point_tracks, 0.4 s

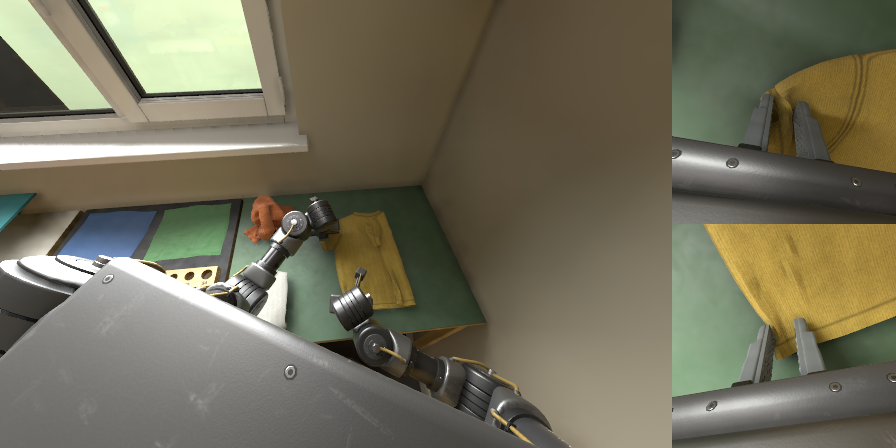R 43 245 691, 3 29 96, 100 8 -6, 22. L -49 38 847, -4 29 96, 99 -9 7, 23. Base. Head 22 53. Camera 716, 0 -60 -80
0: (350.2, 304.5, 0.577)
1: (342.1, 301.8, 0.692)
2: (355.9, 303.1, 0.690)
10: (321.5, 224.0, 0.732)
11: (327.6, 232.6, 0.848)
12: (316.4, 233.7, 0.845)
base: (0.000, 0.000, 0.000)
head: (0.384, 0.925)

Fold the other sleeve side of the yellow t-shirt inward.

0: (351.8, 304.7, 0.577)
1: (345.1, 302.2, 0.693)
2: (355.6, 303.2, 0.691)
10: (323.3, 224.0, 0.733)
11: (327.8, 232.8, 0.849)
12: (319.2, 233.6, 0.847)
head: (0.382, 0.925)
